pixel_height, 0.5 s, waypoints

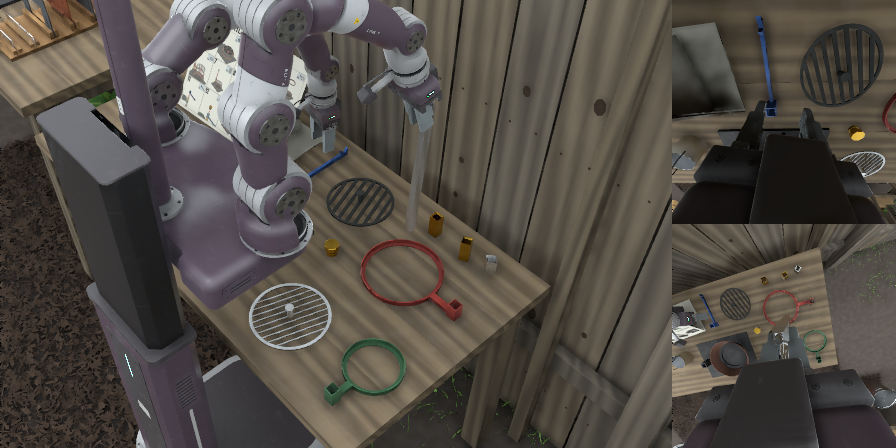R 156 926 1146, 23 96 18, 60 1 -80, 16. L -37 1287 1511, -1 100 0, 49 0 -87, 50. Base. Camera 1427, 0 73 69, 100 0 0

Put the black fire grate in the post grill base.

R420118503500500500490 L362179080499566499500 B500500500
